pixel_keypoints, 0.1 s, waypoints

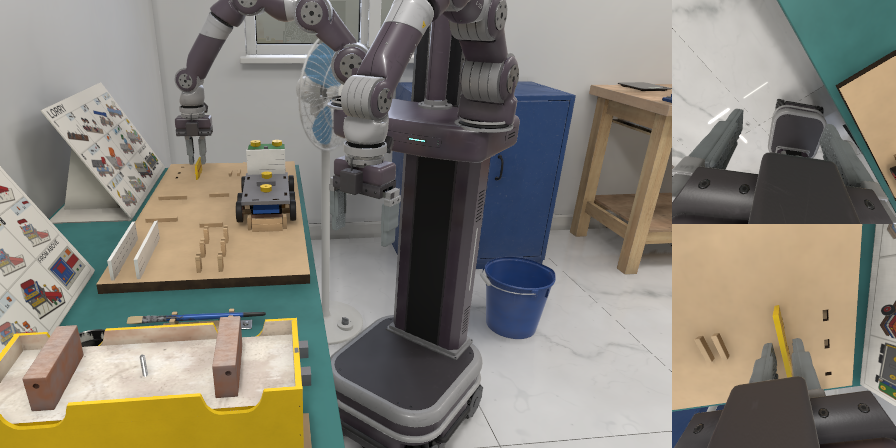R -397 -186 1472, -1 92 40, -99 4 -11, 22. L 46 9 885, -1 92 40, -78 -25 57, 94. Base. Camera 483, 1 -92 -40

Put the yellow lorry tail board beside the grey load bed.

R358348503370409503355410503 L527406500500494500553520500 B500500500
